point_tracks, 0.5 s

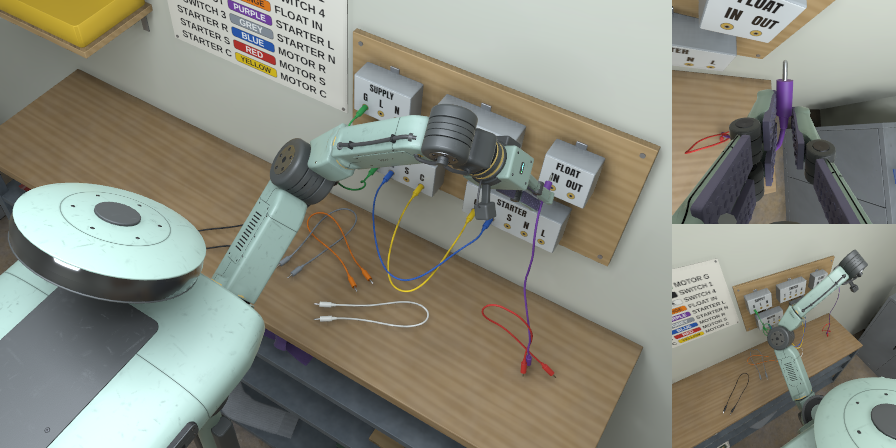R 327 -46 1221, 69 32 65, 67 7 -74, 11. Base. Camera 1410, -1 -64 -77
0: (497.4, 166.9, 1.143)
1: (529.9, 194.0, 1.232)
2: (546.5, 194.7, 1.209)
base: (0.000, 0.000, 0.000)

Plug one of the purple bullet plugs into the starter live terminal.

0: (483.9, 159.6, 1.123)
1: (528.5, 179.8, 1.203)
2: (538.9, 179.6, 1.187)
